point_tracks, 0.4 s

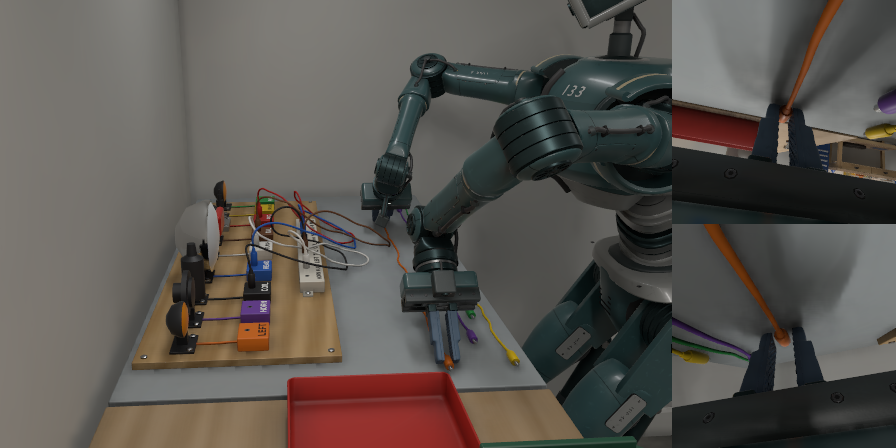R 108 -20 1638, -5 45 89, -100 2 -7, 19. L 160 188 988, 5 89 -46, 100 -2 7, 11. Base. Camera 494, 0 -95 -30
0: (386.1, 189.9, 1.531)
1: (388.2, 214.6, 1.639)
2: (372.1, 214.9, 1.636)
10: (436.2, 276.3, 1.043)
11: (456.7, 352.8, 0.989)
12: (435.3, 353.5, 0.987)
base: (0.000, 0.000, 0.000)

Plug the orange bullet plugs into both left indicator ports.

0: (386.1, 189.8, 1.531)
1: (384.3, 214.7, 1.638)
2: (375.9, 214.9, 1.637)
10: (436.3, 275.6, 1.042)
11: (453.0, 352.3, 0.988)
12: (439.2, 352.8, 0.987)
